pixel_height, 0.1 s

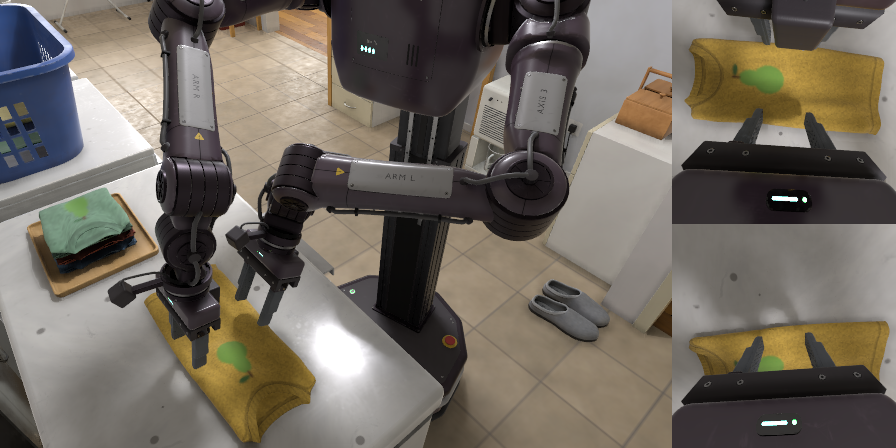R -231 613 411, -16 98 -13, -66 0 76, 59. L -140 611 488, -35 88 -31, -65 0 76, 60. Base. Camera 665, 0 66 75, 100 0 0

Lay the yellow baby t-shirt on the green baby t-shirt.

R189348045500500500500 L253307047500500500499 B500500500
